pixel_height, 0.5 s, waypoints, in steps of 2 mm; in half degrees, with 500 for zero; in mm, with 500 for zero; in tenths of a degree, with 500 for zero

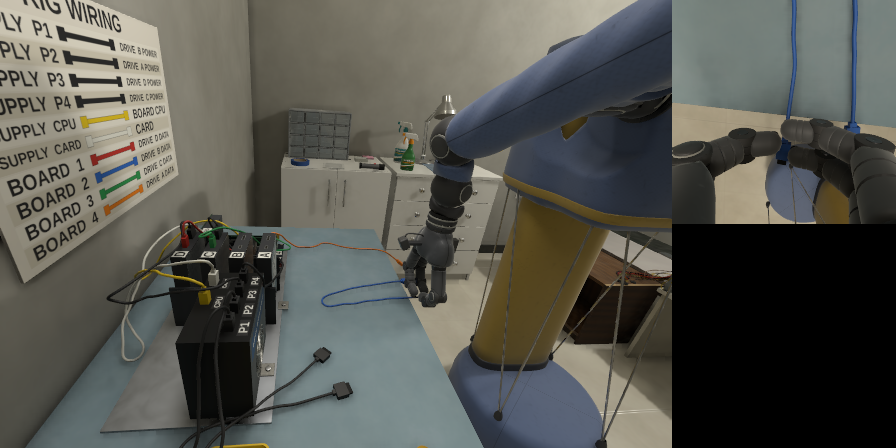R 225 423 565, -5 100 -1, -15 1 99, 2, tips 0 -14 158, 15 6 158, -15 15 160. Base. Camera 1231, 3 41 91, 100 -7 0

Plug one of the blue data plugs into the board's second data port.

R421298402500500500498t500505497i500500500m500494498 B500500500
